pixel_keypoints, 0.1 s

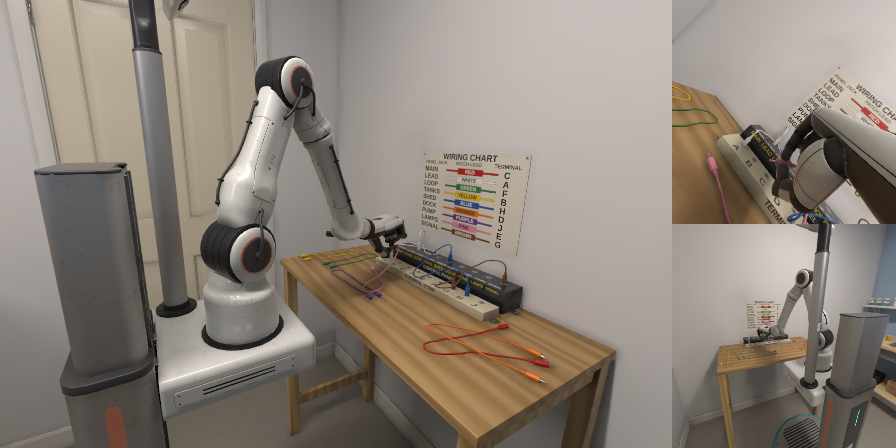R 202 91 1151, 48 71 52, 47 -71 52, 0, tips 24 52 154, 26 78 157, 10 64 89, -14 61 79, -31 60 72. Base. Camera 472, 1 -97 -24

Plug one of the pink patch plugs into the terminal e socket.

R546501489561540484562531492t500507496i501494497m500500500r499500500l501500501 B500500500
